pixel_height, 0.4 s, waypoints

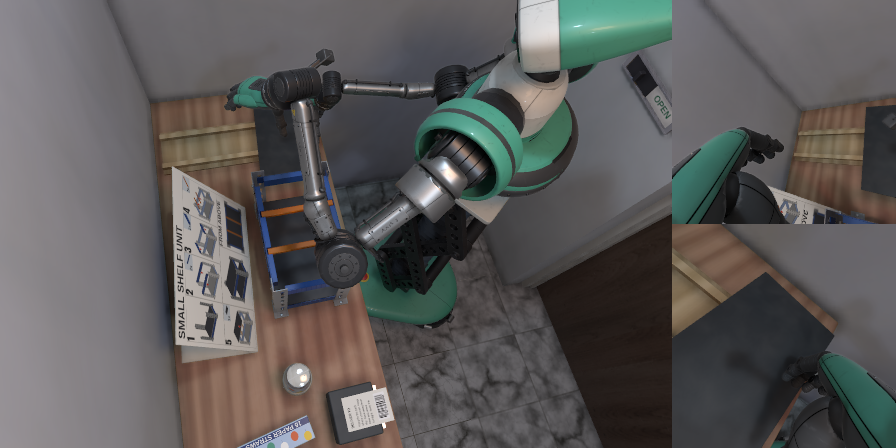R 46 1146 819, 3 93 -38, -31 37 88, 86, tips 15 -4 124, 21 97 125, 4 97 125, -12 98 122, -28 98 105. L -73 793 597, 0 100 0, 77 0 -63, 96, tips 15 12 123, 21 -106 124, 4 -106 125, -13 -107 122, -28 -104 102. Base. Camera 1228, 10 91 40, 99 -10 0

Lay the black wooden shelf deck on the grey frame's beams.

R309131082500498500501t500500500i500500500m500500500r500501500l500501500 L262114435 B499500490
